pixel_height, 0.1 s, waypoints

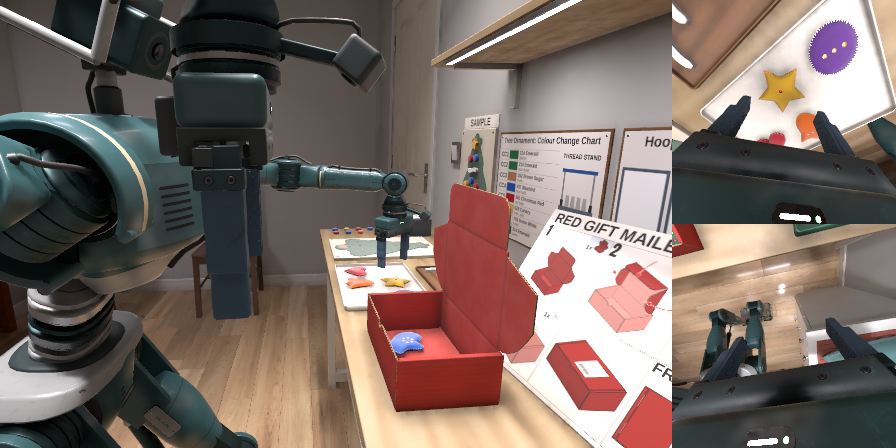R -67 87 261, 0 100 0, 13 0 -99, 110. L 154 320 992, -1 100 1, -71 0 -70, 89. Base. Camera 398, 0 22 98, 100 1 0

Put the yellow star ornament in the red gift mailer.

R242263311 L395270045501496500500 B500501500
